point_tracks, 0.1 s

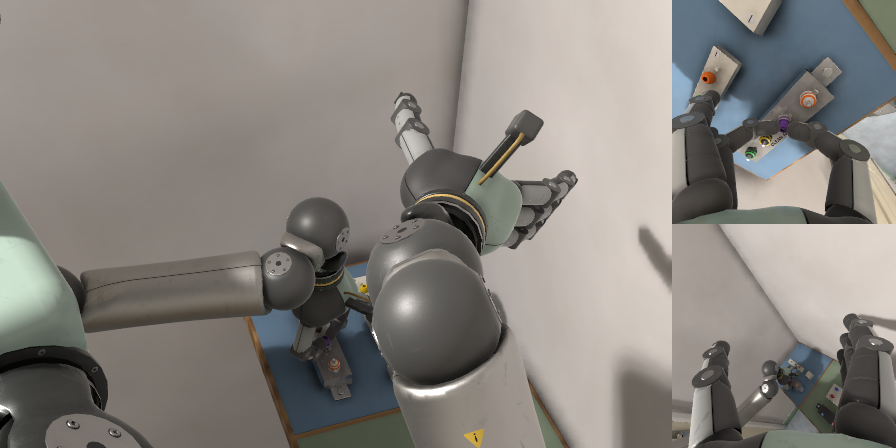R 121 -58 891, 27 -40 88, 83 55 0, 126, tips 0 -75 145, 23 74 147, 0 74 147, -23 74 147. L -14 164 1438, 4 68 73, -59 61 -53, 6, tips 0 12 128, 23 -77 145, 0 -12 130, -23 -87 141. Base. Camera 1902, 1 -74 -67
0: (453.0, 209.4, 0.786)
1: (405.8, 107.4, 0.891)
2: (548.5, 201.8, 0.891)
3: (0.000, -0.075, 0.145)
4: (0.023, 0.074, 0.147)
5: (0.000, 0.074, 0.147)
6: (-0.023, 0.074, 0.147)
10: (321.1, 286.8, 1.350)
11: (319.3, 348.3, 1.431)
12: (330.6, 335.5, 1.445)
13: (0.000, 0.012, 0.128)
14: (0.023, -0.077, 0.145)
15: (0.000, -0.012, 0.130)
16: (-0.023, -0.087, 0.141)
base: (0.000, 0.000, 0.000)

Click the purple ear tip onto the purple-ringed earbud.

0: (454.1, 208.4, 0.787)
1: (406.7, 107.0, 0.892)
2: (549.4, 201.3, 0.891)
10: (320.8, 286.3, 1.349)
11: (320.2, 346.7, 1.431)
12: (328.8, 337.0, 1.442)
13: (0.000, 0.011, 0.127)
15: (0.000, -0.010, 0.130)
